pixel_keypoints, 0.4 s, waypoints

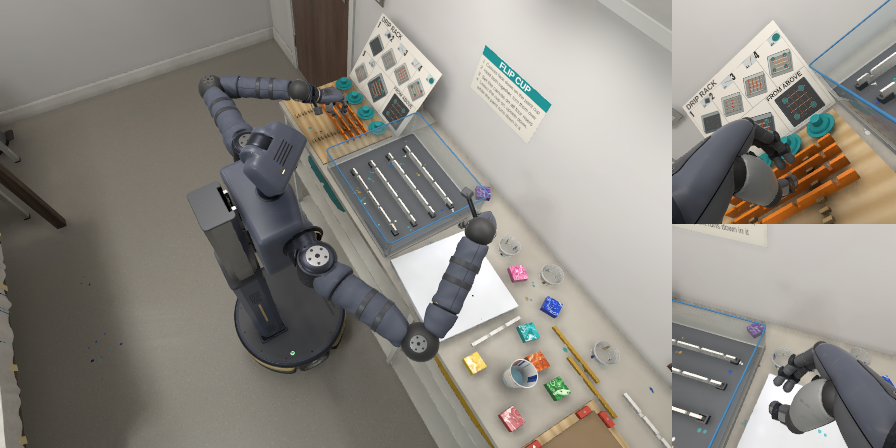R 394 -1 1217, -28 13 95, 91 -29 30, 18, tips 15 30 124, 23 63 126, 6 63 126, -10 40 66, -21 39 60. L 12 -434 1576, 23 38 90, -85 52 0, 13, tips 15 -33 124, 24 -61 126, 7 -61 125, -10 -40 66, -21 -39 59. Base. Camera 1274, 0 -50 -87

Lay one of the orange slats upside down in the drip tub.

R654490500622502499634494501t500500500i500500500m500500500r500500500l500500500 L489299544491333541501325541t500500500i500500500m500500500r500500500l500500500 B500500500
